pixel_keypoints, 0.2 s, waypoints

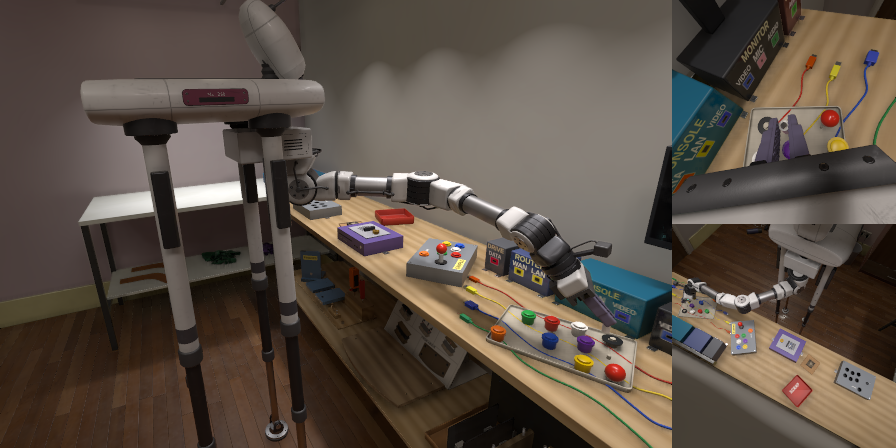R 554 191 762, 63 77 -9, -47 29 -83, 13. Base. Camera 525, -3 -95 -31

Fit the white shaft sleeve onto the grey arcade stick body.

R685502616717554634720561642 B500500500
